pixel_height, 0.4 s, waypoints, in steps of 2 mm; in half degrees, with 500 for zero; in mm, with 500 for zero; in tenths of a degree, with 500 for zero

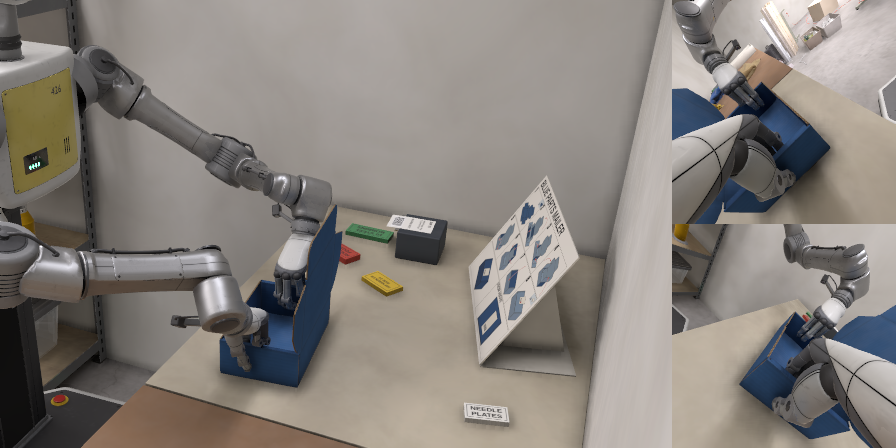R -120 876 1237, 14 99 7, 22 -10 97, 6, tips 17 39 133, 25 61 134, 7 61 134, -11 47 58. L -50 876 1460, 11 99 2, 36 -5 93, 3, tips 17 -41 133, 26 -62 133, 7 -60 134, -11 -47 60. Base. Camera 1696, 2 43 90, 100 -5 0

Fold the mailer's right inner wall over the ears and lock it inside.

R247363405501500503494t503525490i498491496m499491496r500499503 L291301409500501501499t500501500i501499500m500499500r500501501 B500500500
